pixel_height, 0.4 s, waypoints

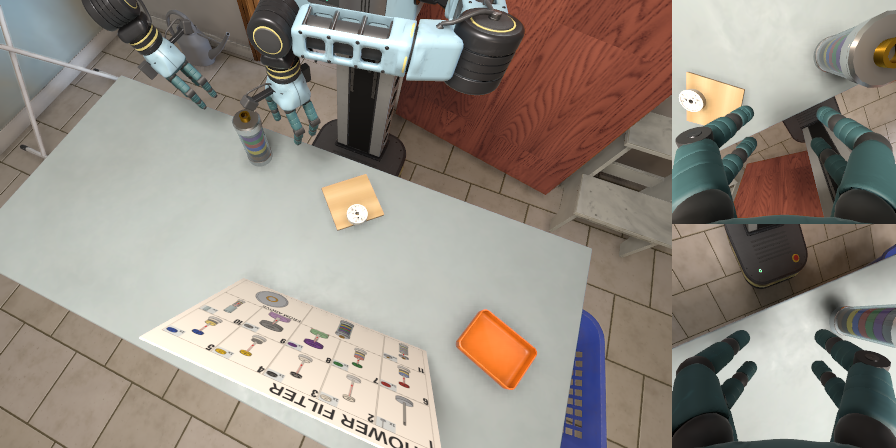R -336 601 587, 33 94 -1, 67 -24 -70, 63, tips 19 -41 132, 19 38 132, -19 38 132, -19 -38 132. L -95 561 460, 0 100 0, -60 0 80, 60, tips 19 39 131, 19 -37 132, -19 -37 132, -19 37 131. Base. Camera 725, -1 93 38, 100 1 0

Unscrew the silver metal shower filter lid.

R219091102506542459518t500492499i500511499m500511499r500489499 L275115173500559500510t500504500i500494500m500494500r500506500 B500500500
